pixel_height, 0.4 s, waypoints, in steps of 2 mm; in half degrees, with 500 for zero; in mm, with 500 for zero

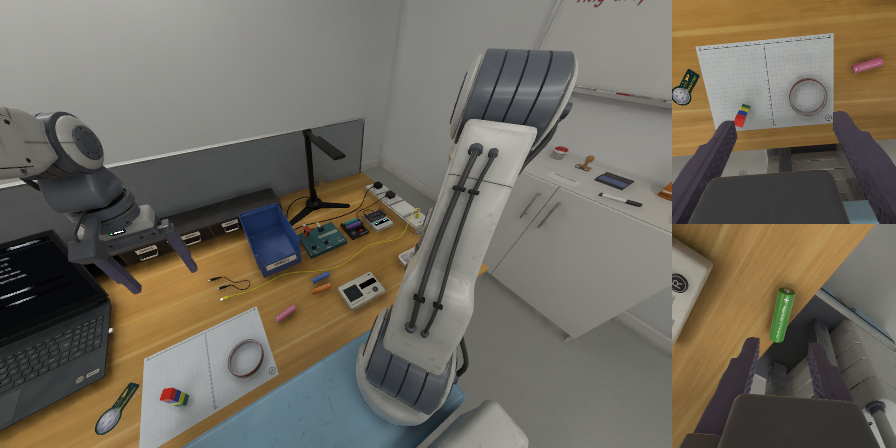R 206 570 320, -12 97 -21, 87 0 -50, 40. L -315 346 242, 0 100 0, 87 0 50, 80. Camera 1401, 0 67 74, 100 0 0

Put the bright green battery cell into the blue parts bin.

R402314378498512502500 L163275527
